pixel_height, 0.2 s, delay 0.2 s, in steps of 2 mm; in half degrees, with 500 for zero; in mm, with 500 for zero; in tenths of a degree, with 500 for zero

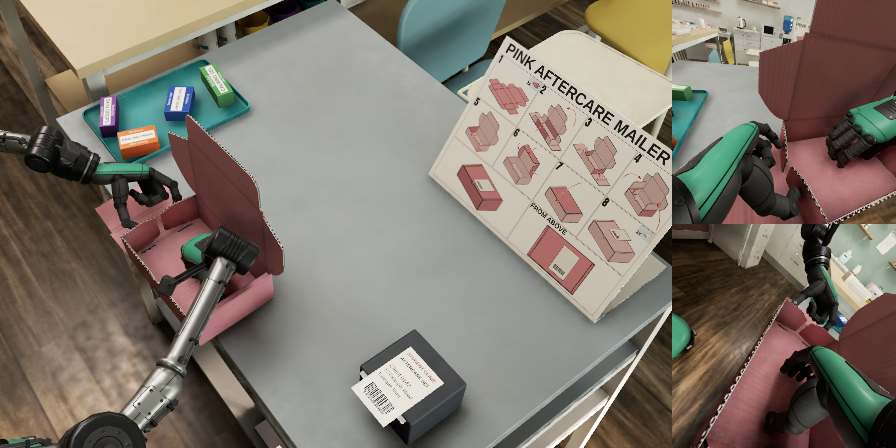R -223 1057 724, 1 100 -1, -59 1 81, 60, tips 15 9 124, 21 84 126, 4 86 126, -13 85 121, -27 88 110. L -322 1031 850, 46 70 -54, -77 1 -63, 41, tips 15 -9 117, 15 -86 118, 6 -43 74, -10 -40 66, -21 -39 59. Base. Camera 1895, 0 78 63, 100 0 0

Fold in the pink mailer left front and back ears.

R207288413497500499504t500500500i500501499m500506501r500500500 L161219433500500500520t500517507i502488508m500500500r500500501l500500500
